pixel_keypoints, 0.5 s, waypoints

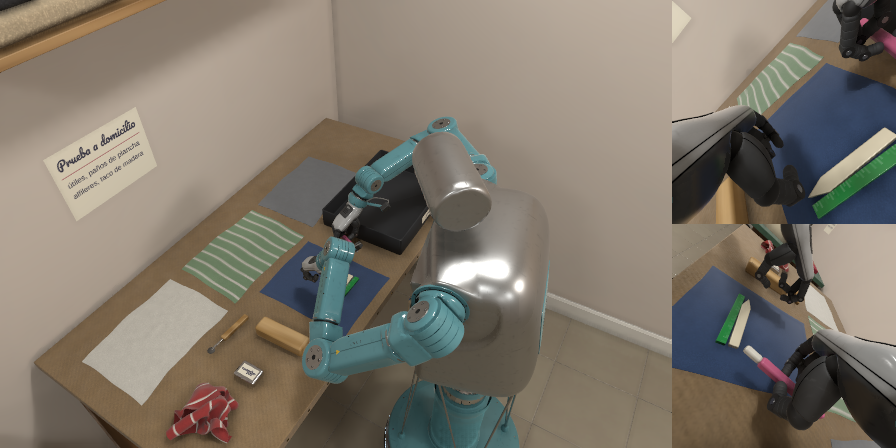R 32 58 1617, 5 73 68, -85 39 -36, 2, tips 18 34 106, 19 57 108, 6 44 65. L -50 179 1490, 10 75 65, 82 30 -48, 18, tips 17 -24 107, 17 -70 108, 6 -43 74. Base. Camera 2006, -6 -73 -68

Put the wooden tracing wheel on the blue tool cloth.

R508505474512546472508546478t500503499i501495498m500500500 L417576454428620460420614457t500499500i500500500m500500500
